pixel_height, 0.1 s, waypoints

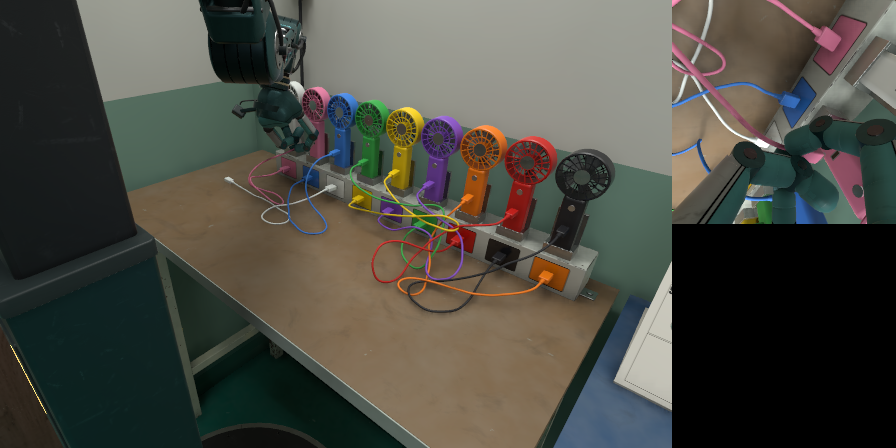R -83 339 885, 27 94 22, 65 -35 68, 16, tips 0 29 104, 8 5 132, -8 5 132. Base. Camera 439, 1 50 86, 100 -1 0

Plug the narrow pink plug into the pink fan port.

R298153098497497504485i490494493m512493488 B500500500
